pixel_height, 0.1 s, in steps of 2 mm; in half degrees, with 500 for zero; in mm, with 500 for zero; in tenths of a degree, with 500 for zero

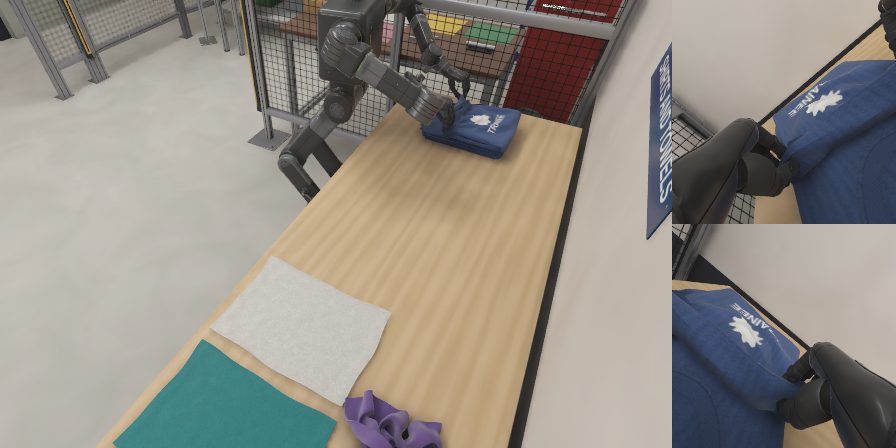R 442 881 1416, 37 91 -16, 84 -41 -35, 2, tips 7 35 123, 22 50 125, 3 55 129, -13 49 123, -27 49 109. L 539 881 1610, 33 91 -24, -74 41 53, 0, tips 27 -46 121, 20 -61 127, 4 -44 123, -13 -47 122, -27 -49 109. Base. Camera 1761, 0 72 69, 100 0 0

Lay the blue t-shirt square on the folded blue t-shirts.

R446121439500500500498t514543476i496475486m502479488r500499499l500501500 L460097439500500500500t495466478i498531486m502507496l500500500 B500500500
